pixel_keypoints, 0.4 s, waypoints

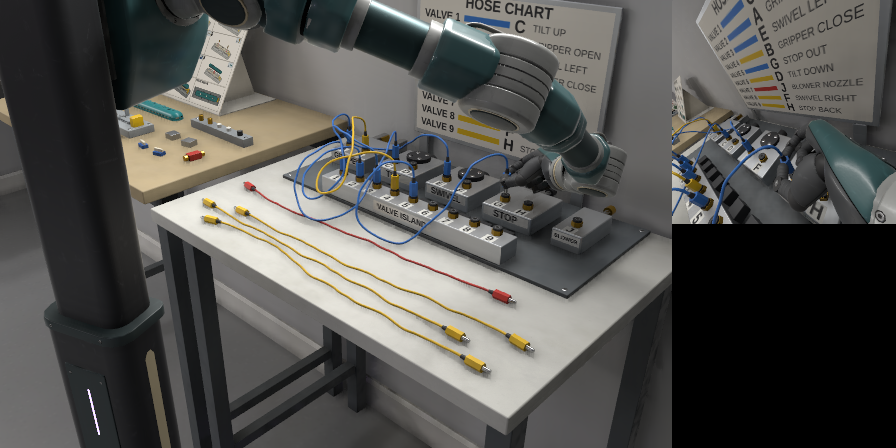R 303 -82 1251, -72 31 62, 46 -45 76, 1, tips 18 36 106, 18 59 108, 6 45 62, -10 44 56, -22 42 51. Base. Camera 600, -2 -89 -46

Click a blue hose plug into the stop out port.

R723397503662436505664431501t501508497i502492496m500500500r500499500l500500500 B500500500
